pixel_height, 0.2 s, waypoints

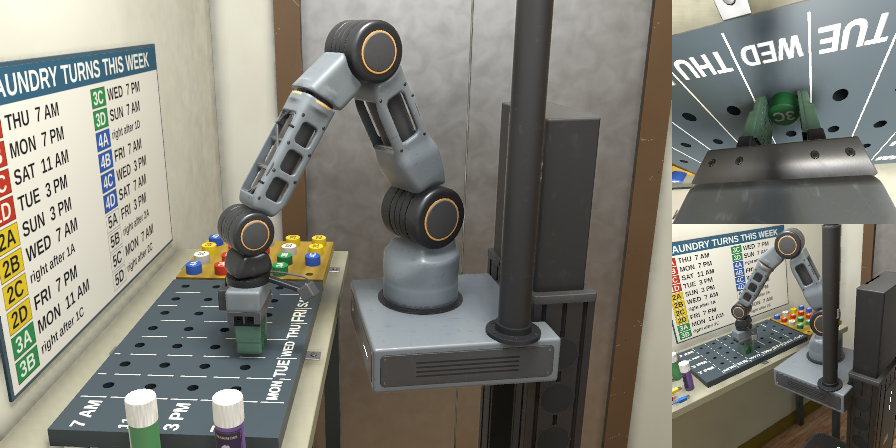R -144 503 1000, 0 100 0, -9 0 -100, 33. Base. Camera 540, 0 29 96, 100 2 0

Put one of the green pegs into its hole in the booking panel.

R251339036500500500510 B500500500
